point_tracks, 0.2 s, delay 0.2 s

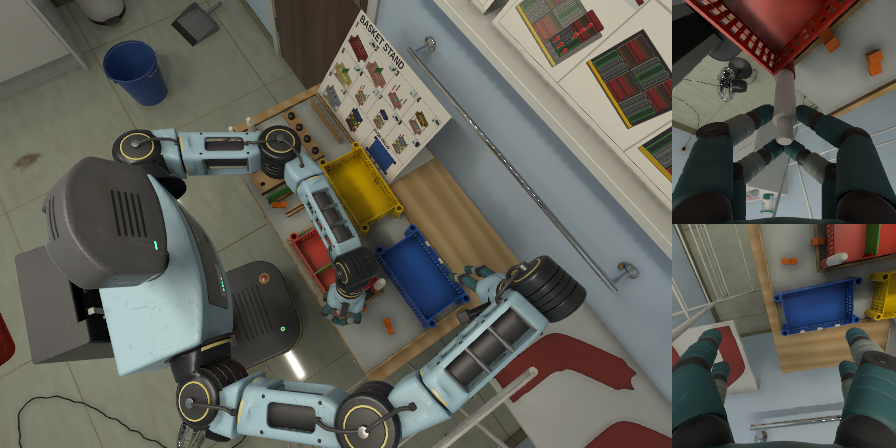R 272 154 696, -4 31 95, -39 -88 27, 112, tips 19 -66 131, 19 66 131, -19 66 131, -19 -66 131. L 12 223 894, -13 63 77, 98 22 -2, 16, tips 18 17 131, 19 -15 131, -19 -6 128, -19 7 128. Base. Camera 1066, 4 -31 -95
0: (508.3, 296.1, 0.582)
1: (494.5, 336.4, 0.678)
2: (460.5, 271.7, 0.713)
3: (0.019, -0.066, 0.131)
4: (0.019, 0.066, 0.131)
5: (-0.019, 0.066, 0.131)
6: (-0.019, -0.066, 0.131)
10: (347.1, 289.9, 0.802)
11: (346.9, 315.2, 0.894)
12: (332.6, 311.9, 0.895)
13: (0.018, 0.017, 0.131)
14: (0.019, -0.015, 0.131)
15: (-0.019, -0.006, 0.128)
16: (-0.019, 0.007, 0.128)
base: (0.000, 0.000, 0.000)

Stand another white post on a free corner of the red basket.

0: (508.3, 296.0, 0.582)
1: (494.6, 336.5, 0.678)
2: (460.5, 271.7, 0.713)
10: (347.3, 289.7, 0.802)
11: (348.4, 315.3, 0.894)
12: (331.3, 311.4, 0.895)
13: (0.018, 0.021, 0.131)
14: (0.019, -0.020, 0.131)
15: (-0.019, -0.011, 0.128)
16: (-0.019, 0.011, 0.128)
